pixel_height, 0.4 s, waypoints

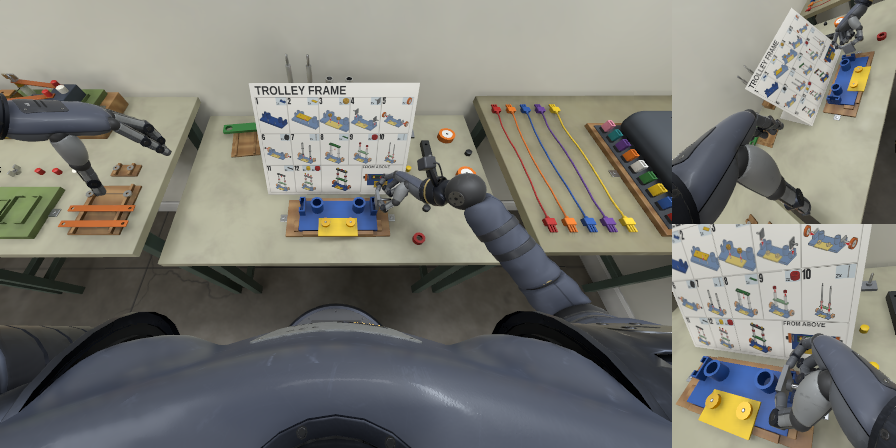R 109 527 346, -72 68 -14, 1 20 98, 22, tips 15 21 106, 17 72 108, 6 45 63, -10 43 57, -22 42 51. L -351 310 266, 0 100 0, -64 0 -77, 96, tips 15 12 123, 21 -106 124, 4 -106 125, -13 -107 122, -28 -104 102. Base. Head 0 63. Camera 613, 0 89 45, 100 0 0

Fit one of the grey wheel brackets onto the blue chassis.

R374198084497500502484t501504499i501495499m500500499r500500500l500500500 L130167303500499500500 B500500500
